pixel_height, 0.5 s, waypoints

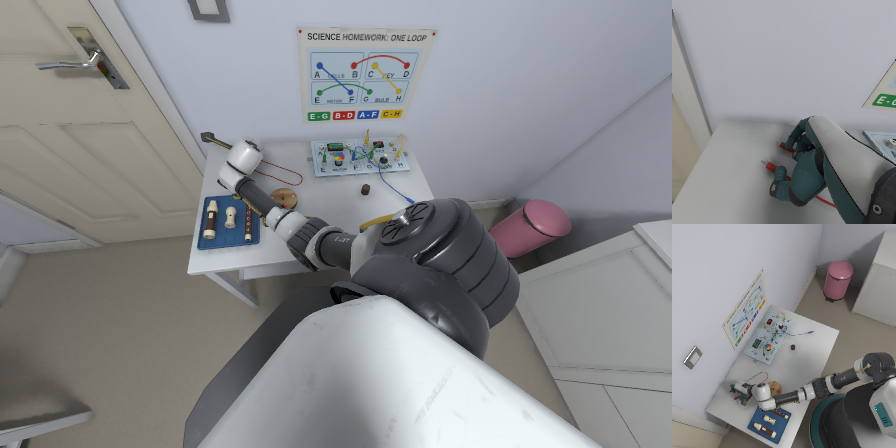R -289 595 595, -44 88 20, 19 -12 97, 16, tips 17 25 106, 17 69 108, 6 43 74, -10 40 66, -22 39 60. Base. Head -52 57. Camera 639, 6 87 50, 100 -7 0

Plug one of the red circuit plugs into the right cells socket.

R242162022488519511501t499499500i500500500m500500500r500500500l500500500 B500500500 E501500
